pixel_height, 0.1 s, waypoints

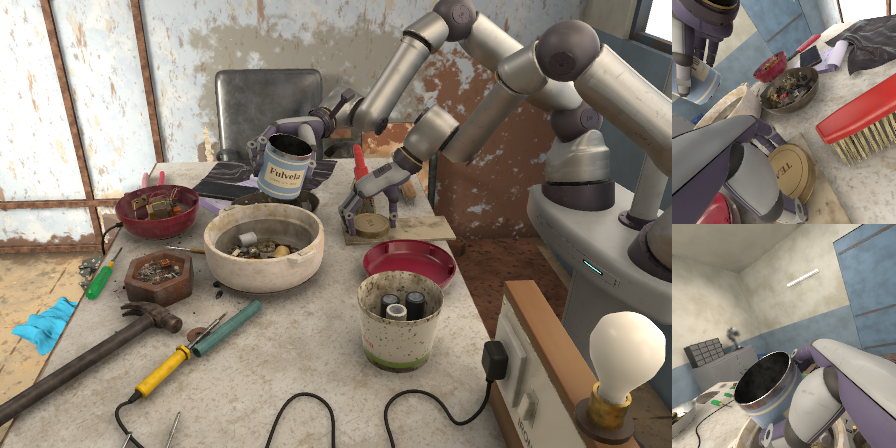R -99 433 1011, -5 47 -88, -96 -28 -9, 77, tips 17 6 137, 27 98 139, 5 99 138, -16 97 134. L 79 604 1104, 0 100 0, 99 0 15, 81, tips 16 -6 138, 27 -103 138, 6 -104 138, -16 -101 134. Camera 628, 0 48 88, 100 0 0

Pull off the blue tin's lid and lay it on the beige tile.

R283167195499501500486t503553487i498472497m500480497r501493500 L371222024500500500486t502467497i499521501m500512500r500500500
